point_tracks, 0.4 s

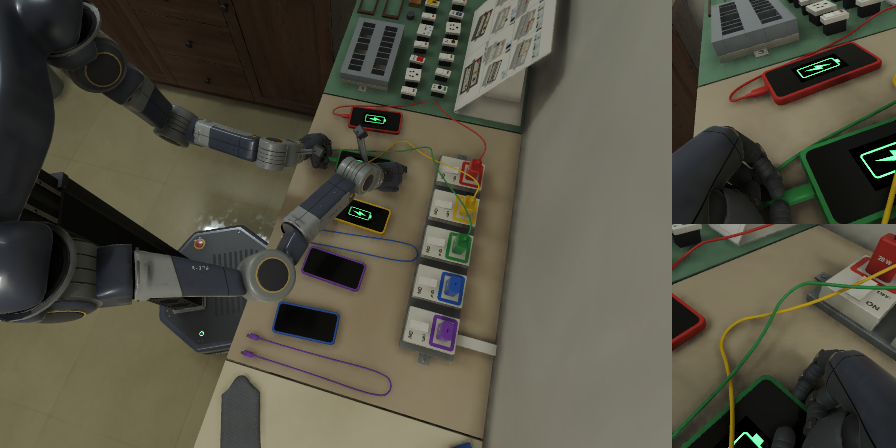R 121 -142 1035, -15 -5 99, 98 -9 15, 11, tips 19 37 101, 15 82 107, 6 44 65, -10 42 58, -21 41 53. L -20 -179 1064, 44 42 79, -23 91 -35, 0, tips 17 -42 103, 19 -54 104, 7 -45 62, -10 -43 56, -22 -42 51. Base. Camera 920, -4 -36 -93
0: (391.5, 168.2, 0.916)
1: (373.1, 172.6, 1.032)
2: (383.8, 171.9, 1.037)
3: (0.019, 0.037, 0.101)
4: (0.015, 0.082, 0.107)
5: (0.006, 0.044, 0.065)
6: (-0.010, 0.042, 0.058)
7: (-0.021, 0.041, 0.053)
10: (307.2, 135.2, 0.968)
11: (327.3, 163.5, 1.060)
12: (329.0, 157.6, 1.067)
13: (0.017, -0.042, 0.103)
14: (0.019, -0.054, 0.104)
15: (0.007, -0.045, 0.062)
16: (-0.010, -0.043, 0.056)
17: (-0.022, -0.042, 0.051)
base: (0.000, 0.000, 0.000)

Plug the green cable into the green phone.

0: (386.3, 167.7, 0.931)
1: (369.0, 172.4, 1.047)
2: (375.8, 171.8, 1.050)
3: (0.019, 0.046, 0.100)
4: (0.021, 0.047, 0.095)
5: (0.006, 0.045, 0.063)
6: (-0.011, 0.043, 0.056)
7: (-0.021, 0.041, 0.051)
10: (310.7, 137.1, 0.970)
11: (330.1, 165.6, 1.062)
12: (331.9, 159.7, 1.069)
13: (0.022, -0.061, 0.089)
14: (0.023, -0.035, 0.093)
16: (-0.010, -0.043, 0.055)
17: (-0.021, -0.042, 0.051)
